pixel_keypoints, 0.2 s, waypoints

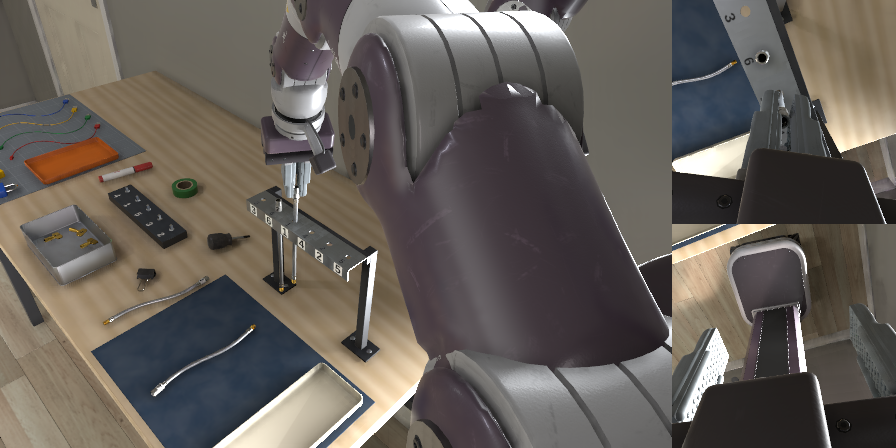R 168 -15 605, -4 79 61, 80 -35 49, 94. L -63 -59 790, -9 62 78, 97 -12 21, 10. Camera 738, 4 -79 -61

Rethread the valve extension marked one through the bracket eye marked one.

R663341500 L460377528465463521452466523
